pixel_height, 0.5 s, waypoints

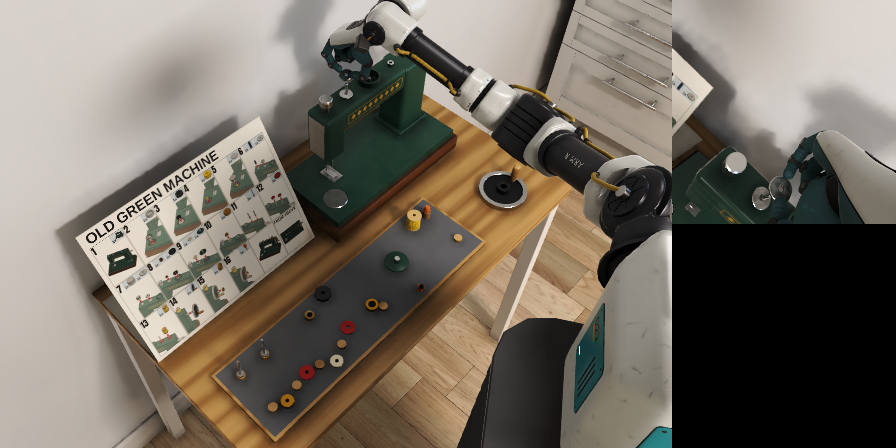R 25 916 1072, 0 100 -1, -82 0 57, 12, tips 18 28 107, 18 65 108, 6 44 64, -10 42 57, -22 41 52. Base. Camera 1222, 0 80 61, 100 0 0

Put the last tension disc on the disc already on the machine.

R346076300501500500488t500503498i501494498m500500500r500499501l500500500 B500500500
